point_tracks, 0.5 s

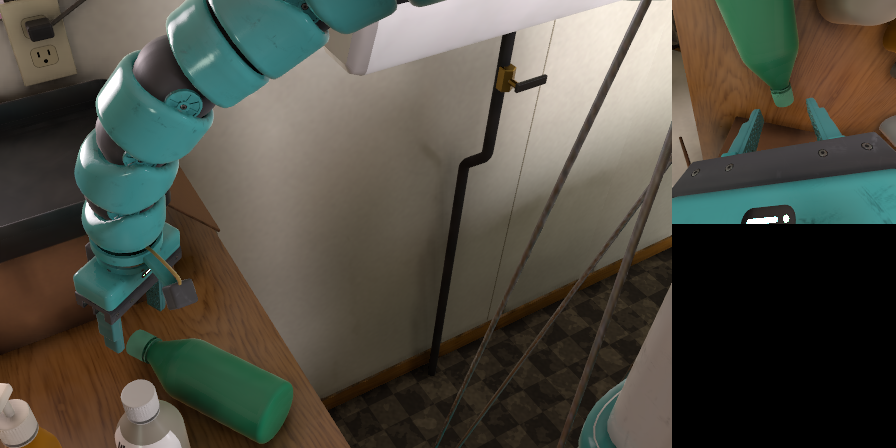R -227 109 809, -14 67 73, -49 59 -64, 59. Camera 713, 0 -74 -68
0: (127.3, 250.5, 0.722)
1: (157.6, 295.8, 0.835)
2: (110.3, 343.0, 0.784)

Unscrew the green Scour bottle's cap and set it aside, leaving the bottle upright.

0: (132.4, 264.5, 0.735)
1: (160.3, 307.1, 0.848)
2: (114.2, 354.2, 0.797)
